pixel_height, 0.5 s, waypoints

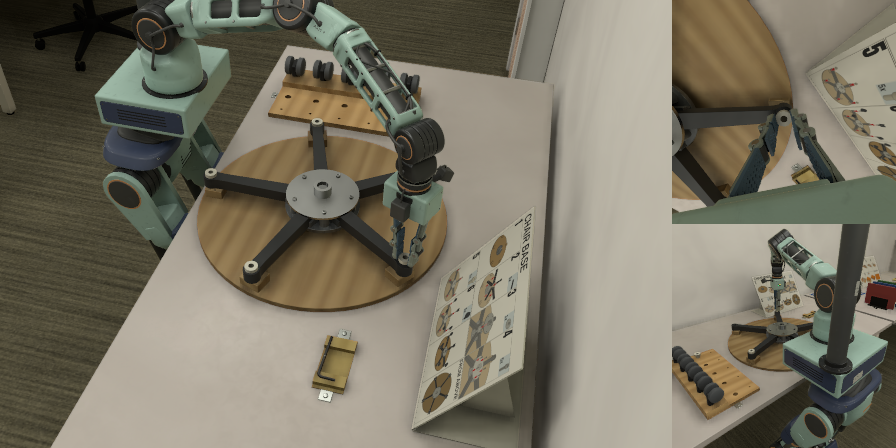R 156 1036 980, 0 100 0, 79 0 -61, 24. Base. Camera 1116, 1 70 71, 100 -1 0

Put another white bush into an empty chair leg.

R404258060500499500488 B500500500
